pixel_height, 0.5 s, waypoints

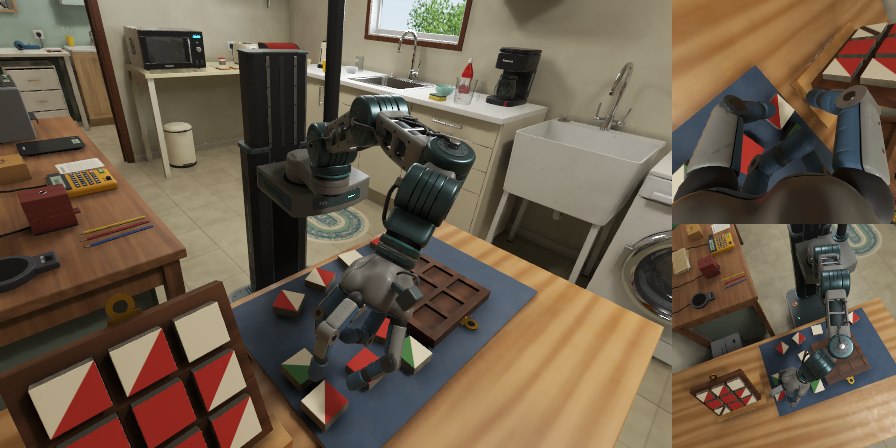R 30 413 324, -41 80 -44, -74 0 68, 38, tips 0 -28 158, 51 0 157, 0 29 158, 24 0 104. Base. Camera 494, 3 51 86, 100 -6 0

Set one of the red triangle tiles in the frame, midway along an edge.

R333374069500500500499t500500500i500500500m500499500r499500494 B500500500
